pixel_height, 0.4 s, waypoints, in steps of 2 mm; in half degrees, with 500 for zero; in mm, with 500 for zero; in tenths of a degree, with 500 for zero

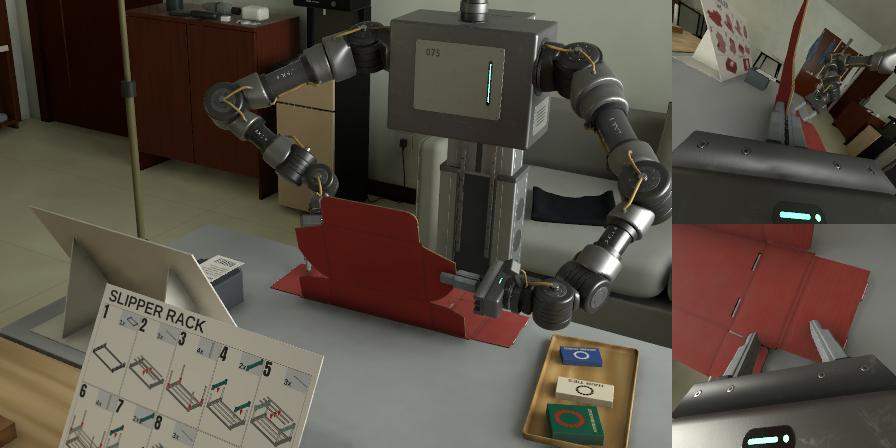R -19 906 1892, 5 78 -62, -100 0 -9, 70. L 221 770 1565, -88 -5 46, 46 -28 85, 2. Base. Camera 1684, 0 39 92, 100 -1 0

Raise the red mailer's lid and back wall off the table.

R331263387501503500500 L448275456506499495533 B500500500
